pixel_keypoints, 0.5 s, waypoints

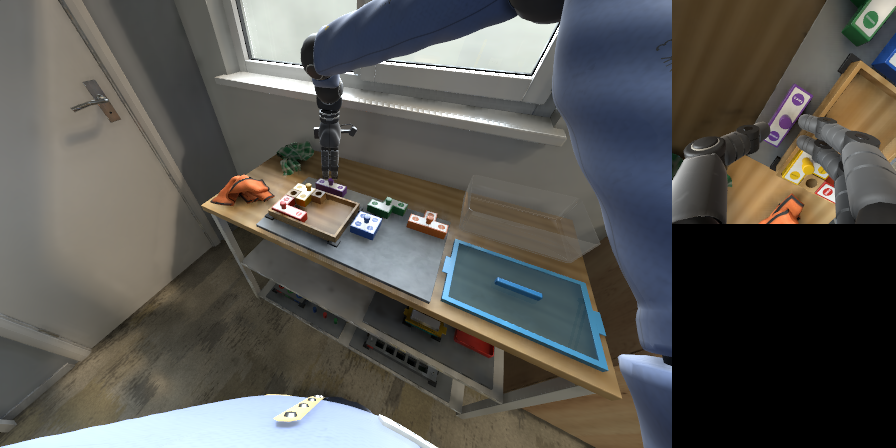R -20 -193 809, 0 70 72, 0 72 -70, 35, tips 0 -30 176, 15 28 178, -15 29 178. Camera 544, 0 -70 -71

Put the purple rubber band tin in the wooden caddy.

R493383529494425518493432534t500510500i500491500m500490500
